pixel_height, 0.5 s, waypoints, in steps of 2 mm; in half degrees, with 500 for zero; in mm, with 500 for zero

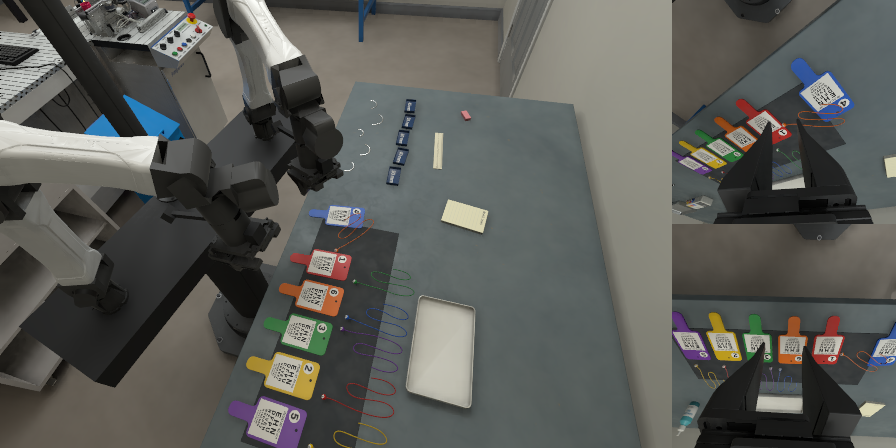R -218 562 324, 18 98 -9, 35 2 94, 42. L -101 582 520, 6 98 -21, 73 10 68, 28. Camera 1517, -5 81 58, 100 6 0

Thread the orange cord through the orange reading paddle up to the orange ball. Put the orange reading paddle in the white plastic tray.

R263270449488491472500 L317206452481557488500
